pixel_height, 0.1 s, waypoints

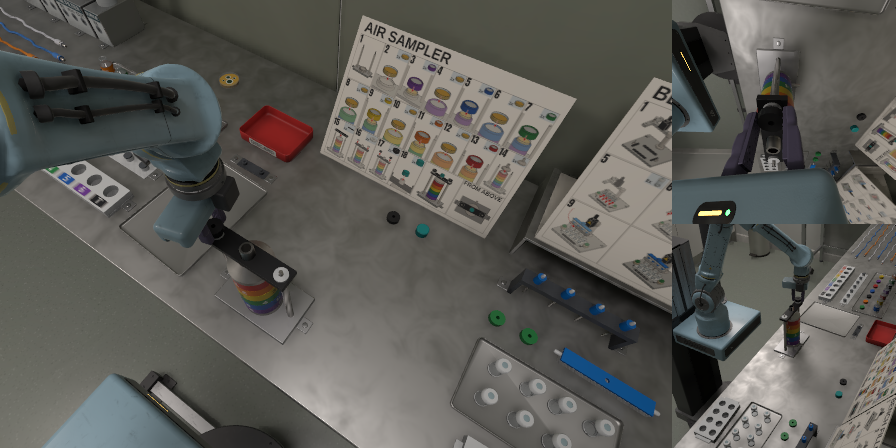R -157 452 280, 0 100 0, 31 0 95, 27. Base. Camera 664, 3 86 52, 100 -4 0

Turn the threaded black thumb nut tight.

R220220212500577501496 B500500500
